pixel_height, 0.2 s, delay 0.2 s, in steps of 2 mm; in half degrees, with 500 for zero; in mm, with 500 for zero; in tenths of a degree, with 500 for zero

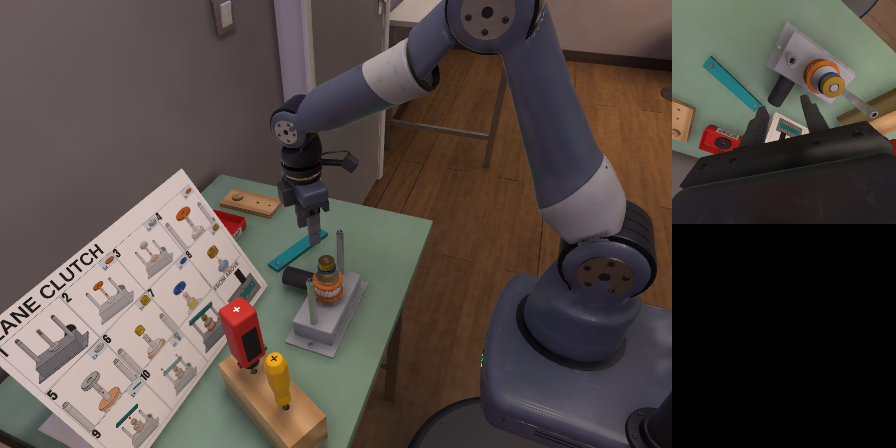R -68 567 671, 1 100 -1, 43 -1 -90, 48. Base. Camera 1533, -2 64 77, 100 3 0

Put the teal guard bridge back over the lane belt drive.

R292224458500469500500 B500500500
